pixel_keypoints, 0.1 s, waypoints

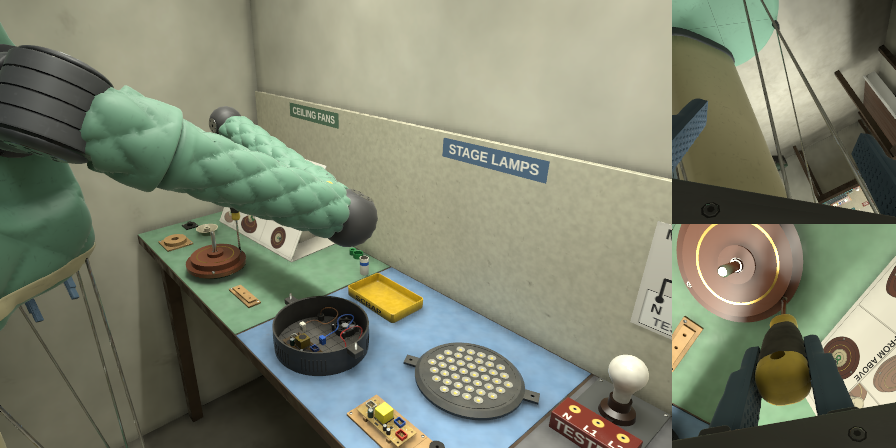R -288 -77 1352, 1 91 41, 0 -41 91, 31. L -730 214 1249, 50 86 -13, 85 -52 -13, 110. Base. Camera 679, -2 -91 -41

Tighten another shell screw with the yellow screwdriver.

R393389498399454502395447493 L202561500 B500500500
